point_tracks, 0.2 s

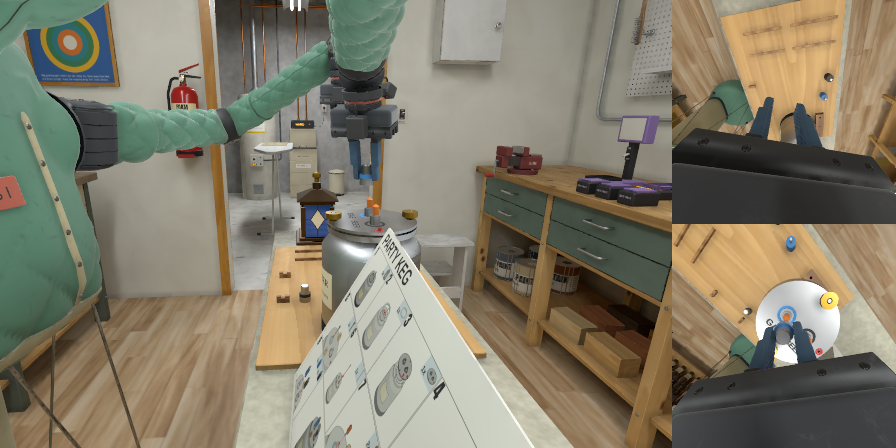R 58 -97 713, 9 87 48, 91 13 -39, 25. L 17 -237 997, -1 96 27, 96 9 -27, 30. Base. Camera 1189, 1 -96 -27
0: (362.2, 106.5, 0.655)
1: (354.4, 170.7, 0.722)
2: (377.2, 172.5, 0.704)
10: (342.2, 84.1, 0.965)
11: (350.5, 132.8, 0.991)
12: (332.3, 132.4, 1.004)
base: (0.000, 0.000, 0.000)

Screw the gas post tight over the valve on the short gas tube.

0: (366.2, 112.7, 0.665)
1: (364.4, 176.1, 0.727)
2: (374.5, 176.7, 0.719)
10: (342.0, 83.9, 0.964)
11: (350.3, 132.7, 0.990)
12: (332.1, 132.2, 1.003)
